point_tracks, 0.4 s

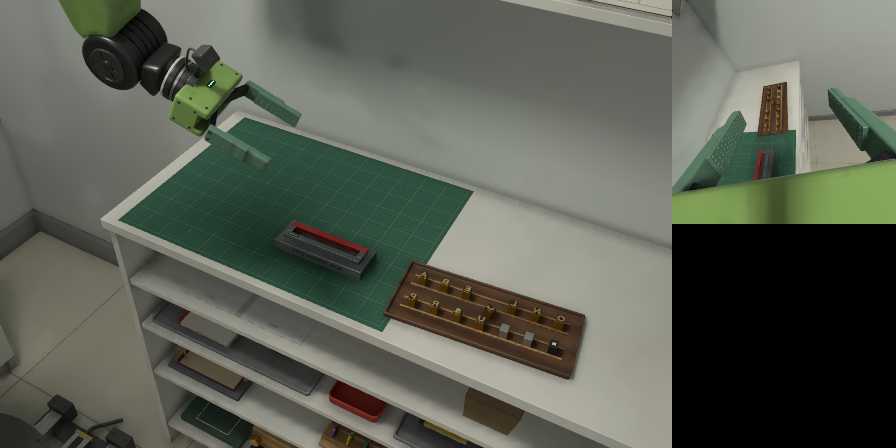R -84 -122 964, 86 51 7, -32 64 -70, 104. Base. Camera 924, 1 -76 -65
0: (201.2, 92.7, 0.956)
1: (291.4, 113.9, 1.008)
2: (257.6, 162.1, 0.921)
base: (0.000, 0.000, 0.000)

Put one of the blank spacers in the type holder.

0: (229.1, 92.2, 1.045)
1: (308.9, 119.6, 1.097)
2: (273.6, 161.8, 1.011)
